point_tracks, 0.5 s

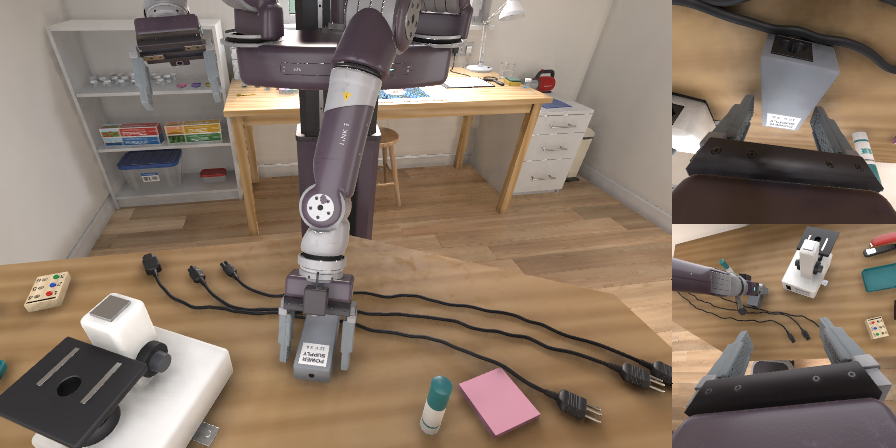R -244 -203 579, 21 97 -11, -96 19 -19, 94. L -31 195 546, -8 99 13, 99 9 -10, 80. Camera 496, 1 -82 -57
0: (168.7, 25.4, 0.591)
1: (217.8, 90.3, 0.589)
2: (142.8, 99.2, 0.568)
10: (320.1, 275.5, 0.530)
11: (347.7, 357.7, 0.541)
12: (281.8, 349.2, 0.551)

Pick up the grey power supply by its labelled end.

0: (168.3, 25.4, 0.591)
1: (204.8, 91.8, 0.585)
2: (156.1, 97.7, 0.571)
10: (320.4, 274.3, 0.530)
11: (334.7, 354.8, 0.543)
12: (295.1, 349.7, 0.549)
